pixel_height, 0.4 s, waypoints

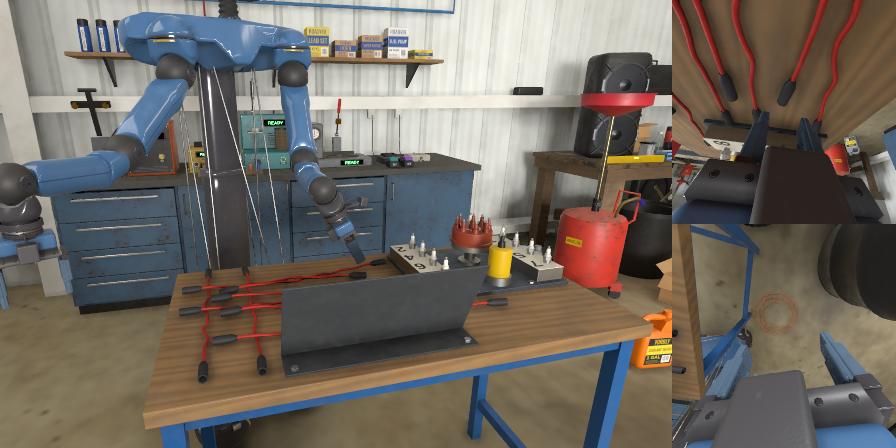R -596 374 743, 0 100 0, -78 0 -63, 94. L 62 441 1117, 45 89 9, -20 0 98, 40. Base. Camera 515, 0 30 96, 100 0 0

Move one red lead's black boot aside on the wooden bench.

R037292142 L357255070500502500491
